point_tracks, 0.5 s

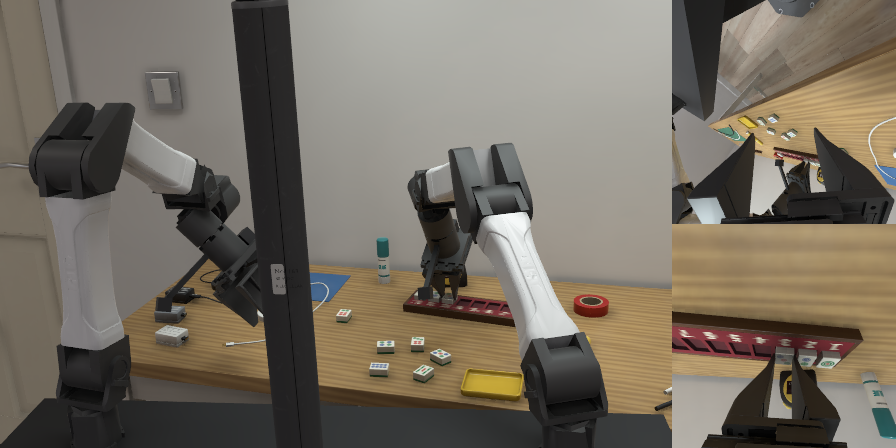R 213 133 1483, 30 64 71, -89 -8 45, 22. L -122 148 1244, 71 69 17, -43 22 88, 75. Camera 634, -6 -95 -31
0: (434.1, 254.3, 1.397)
1: (457.9, 294.1, 1.473)
2: (436.9, 291.6, 1.492)
10: (203.1, 264.8, 1.223)
11: (248.6, 319.5, 1.285)
12: (269.0, 312.3, 1.202)

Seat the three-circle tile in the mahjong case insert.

0: (434.1, 251.2, 1.394)
1: (458.8, 291.6, 1.469)
2: (436.1, 289.0, 1.489)
10: (203.2, 264.8, 1.223)
11: (248.6, 319.5, 1.285)
12: (269.0, 312.3, 1.202)
